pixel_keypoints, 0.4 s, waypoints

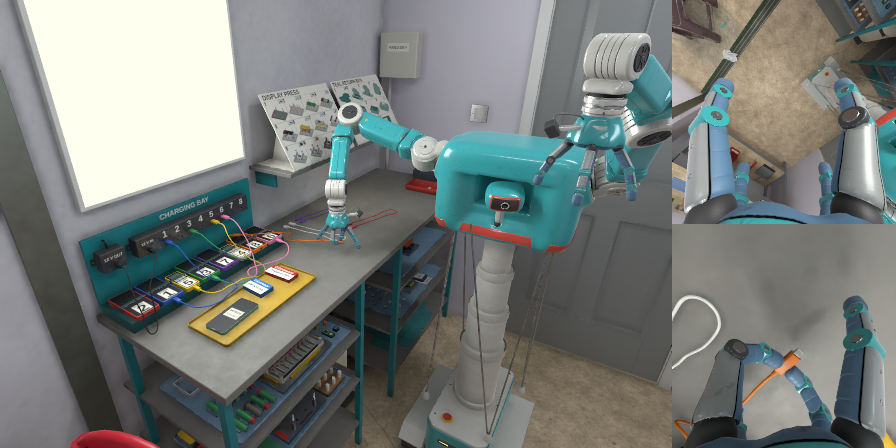R 9 72 1523, 4 91 41, -43 39 -81, 7, tips 0 -10 110, 81 0 119, 0 10 110, -88 0 115. L 439 -67 727, 1 91 42, -83 -23 51, 126, tips 0 73 123, 73 0 123, 0 -73 123, -73 0 123. Base. Camera 741, -2 -91 -42

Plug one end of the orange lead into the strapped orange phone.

R500444462501492456499494462t500510492i498500501m500483486r507500505 L761341499700432500792454499m500500500 B501500500
